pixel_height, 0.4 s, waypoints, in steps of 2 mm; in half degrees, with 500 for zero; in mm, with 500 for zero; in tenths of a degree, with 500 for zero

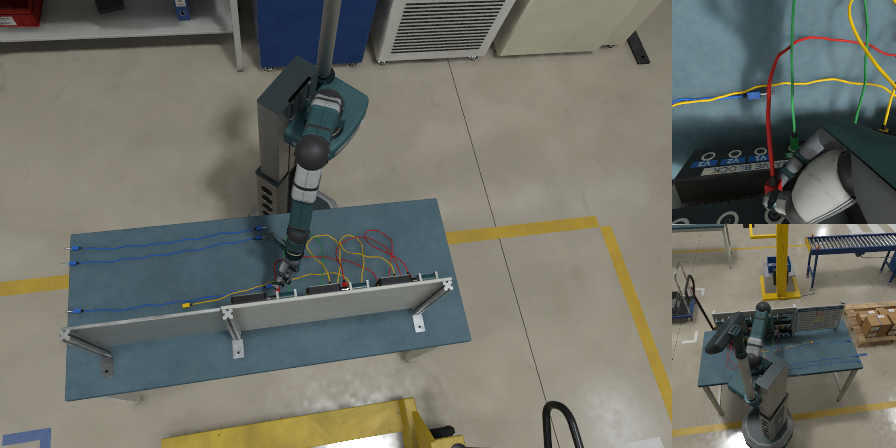R -9 1725 448, -46 38 -80, 43 89 17, 0, tips 16 36 124, 16 58 125, 7 45 63. Base. Camera 2802, 10 92 37, 99 -11 0

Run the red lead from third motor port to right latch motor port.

R278287539500500500501t505532483i506470484 B500500500
